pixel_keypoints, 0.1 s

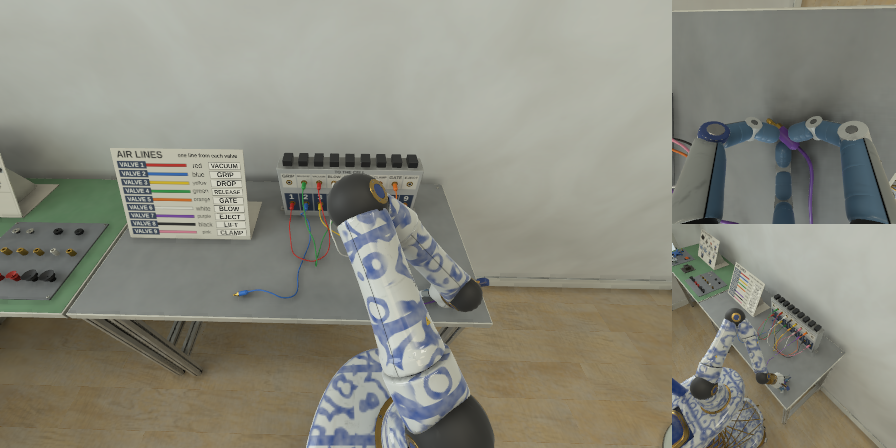R 310 193 818, 17 19 97, -28 95 -13, 13, tips 0 -14 131, 13 7 131, -13 6 132. Base. Head 0 48. Camera 1593, 0 -67 -74

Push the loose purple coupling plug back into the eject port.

R613586489603582489601592490t500501501i496499498m505499497
